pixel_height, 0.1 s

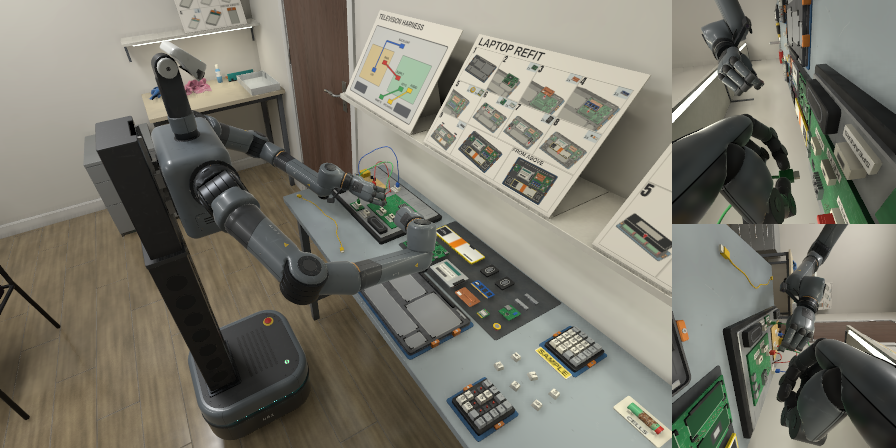R 203 761 942, 49 64 59, -65 -19 74, 0, tips 13 47 105, 24 46 107, 6 44 75, -13 40 67. L 130 794 1137, 80 51 31, -46 21 86, 2, tips 16 -32 108, 25 -56 109, 6 -46 63, -14 -43 56. Base. Camera 877, -4 62 78, 100 6 0

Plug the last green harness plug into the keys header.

Rt504495502i500504502m500500500r500500500 L383198084500500500499t502492497i499511492m500500499r500500499 B500500500
